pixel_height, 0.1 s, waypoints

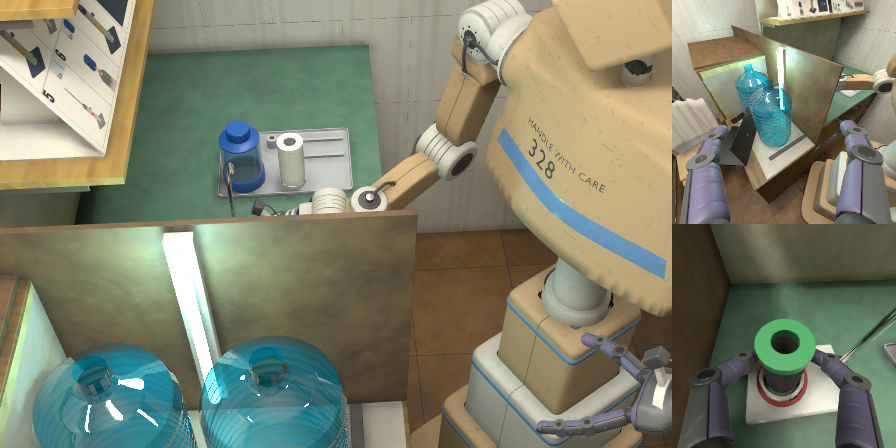R -240 1333 1124, -82 56 9, 11 0 99, 51, tips 0 -34 146, 0 34 146. L 271 986 598, -78 41 48, 52 -1 85, 126, tips 0 75 146, 0 -74 147. Base. Camera 1463, -2 75 66, 100 3 0

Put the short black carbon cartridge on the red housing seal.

R234251124500500501485t500523493i500466489 L570381478500500500500 B500501500
